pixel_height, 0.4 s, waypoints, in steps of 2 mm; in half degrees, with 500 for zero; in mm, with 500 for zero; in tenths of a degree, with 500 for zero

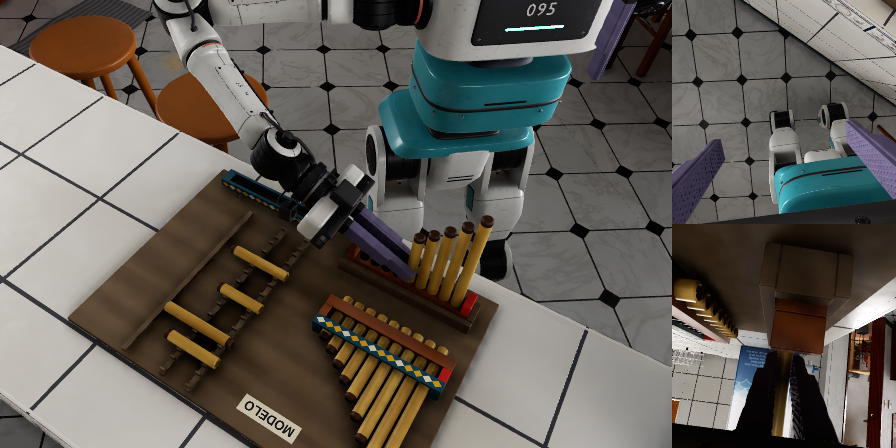R 134 687 483, 78 41 -48, 52 0 85, 14. L 457 468 692, 0 100 0, -99 0 -17, 128. Base. Camera 1668, 3 77 63, 100 -4 0

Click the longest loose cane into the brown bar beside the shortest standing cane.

R408264493501500501486 L639064600 B500500500
